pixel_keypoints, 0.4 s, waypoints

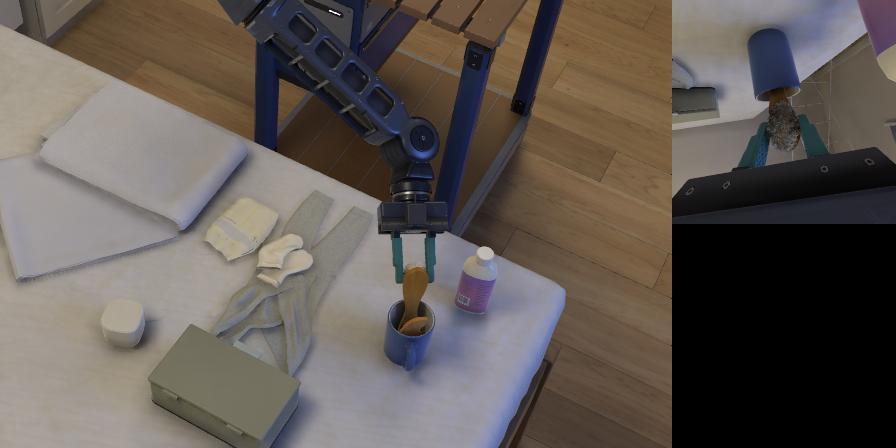R 130 85 1747, 3 98 -17, 100 -1 10, 40. Camera 1548, 7 -63 -77

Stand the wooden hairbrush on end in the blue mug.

R574472502570578503583578501
